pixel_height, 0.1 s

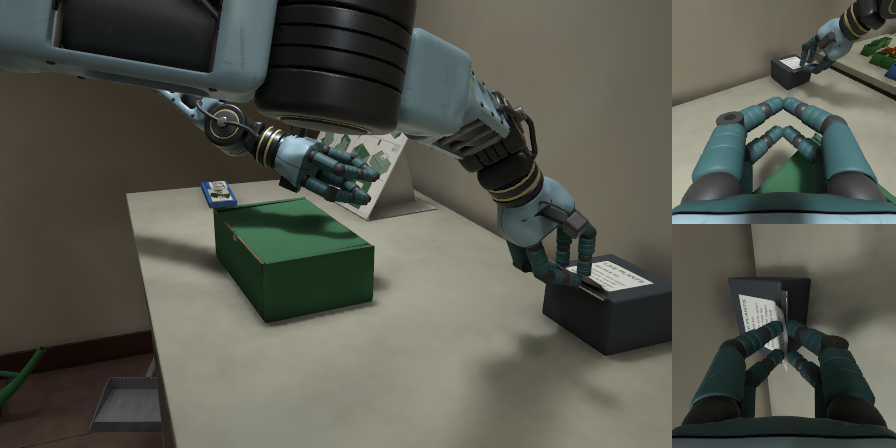R 284 295 687, 58 79 22, -73 61 -29, 0, tips 19 -8 131, 19 8 132, -19 9 131, -19 -7 132. L 43 240 848, 90 30 -30, -30 -6 -95, 0, tips 19 6 130, 19 -8 130, -19 -8 130, -19 5 130. Base. Camera 391, 0 33 94, 100 -1 0

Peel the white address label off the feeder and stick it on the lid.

R571255110t500502499i500493497m500496498r500506497 L363185152t500498499i500503498m500503499r500496499
